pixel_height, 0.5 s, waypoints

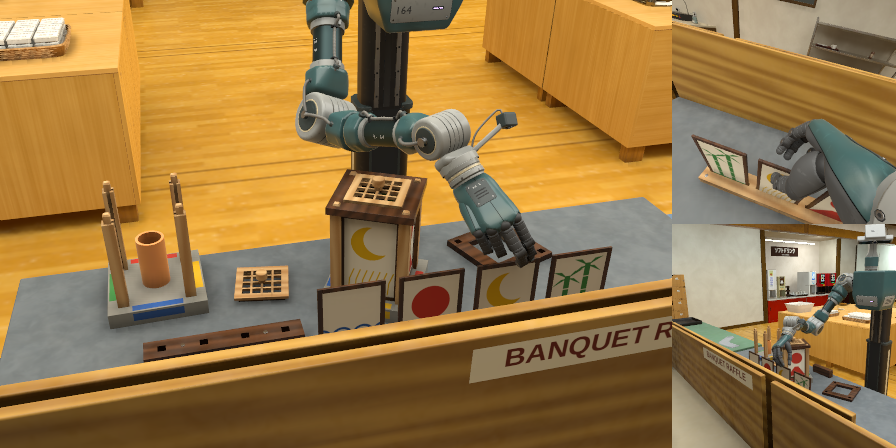R 287 607 928, 45 89 1, 20 -9 -97, 26, tips 15 26 124, 24 67 125, 6 67 126, -10 40 66, -21 39 60. Base. Camera 800, 0 51 86, 100 0 0

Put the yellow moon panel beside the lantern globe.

R520261172501499500488t500507500i500494500m500492500r500500500l500499500
